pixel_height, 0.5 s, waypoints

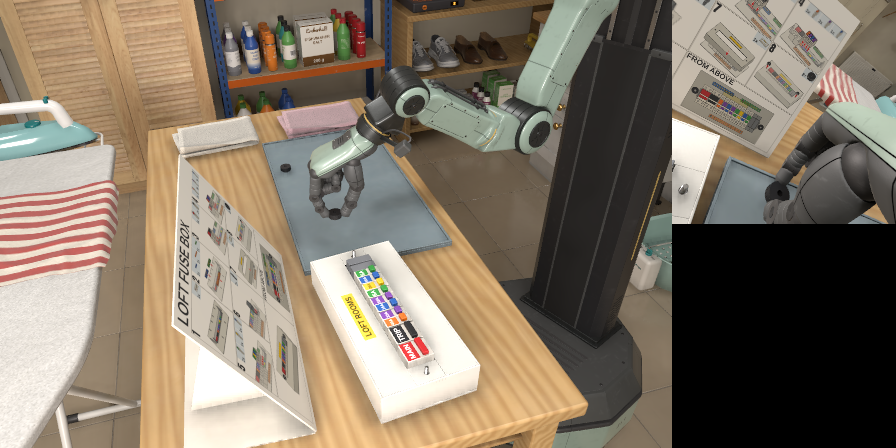R -35 622 906, -4 100 1, -100 -4 -3, 9, tips 19 36 149, 21 75 150, 9 54 76, -13 51 67. Base. Camera 735, -3 59 81, 100 5 0

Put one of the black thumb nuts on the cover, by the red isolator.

R374268114500470500491t501512496i502488496m500500500r500500500 B500500500
